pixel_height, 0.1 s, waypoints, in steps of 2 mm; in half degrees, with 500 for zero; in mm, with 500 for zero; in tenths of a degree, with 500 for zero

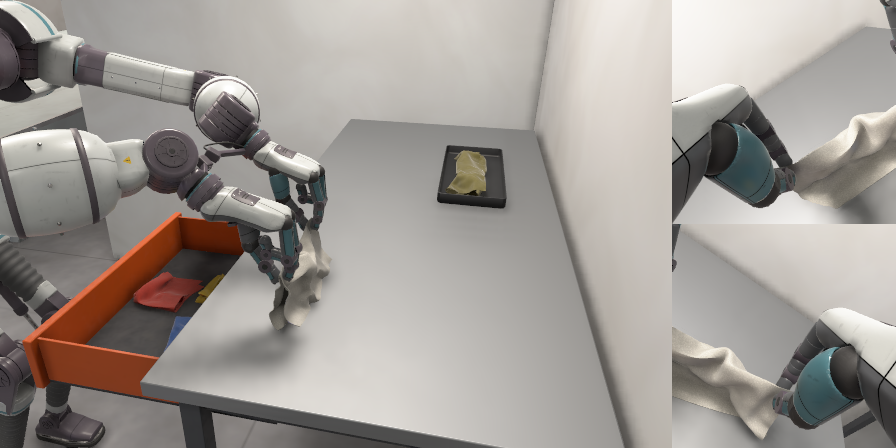R -93 476 783, 22 97 -4, 95 -22 -21, 0, tips 21 49 152, 25 69 153, 9 56 79. L -53 474 973, 23 97 -6, -95 24 22, 0, tips 22 -48 151, 25 -68 153, 9 -56 78. Base. Camera 1435, 0 44 90, 100 0 0

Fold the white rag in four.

R274276475499500495500t503518493i503482493m500500500 L304224476499500496500t502482493i503517493 B501500500
